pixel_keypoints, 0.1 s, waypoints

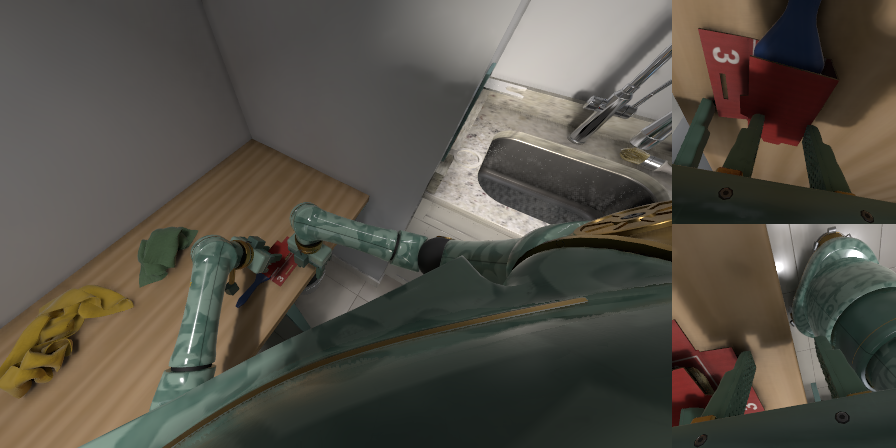R -76 130 660, -7 66 75, 84 45 -31, 58. L -191 87 662, 30 10 95, -84 -44 31, 38. Base. Head -25 58. Camera 645, 0 -53 -85

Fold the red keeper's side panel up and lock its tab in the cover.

R470527495461553497482573496 L408545508430538504442550508 B500500499 E503500
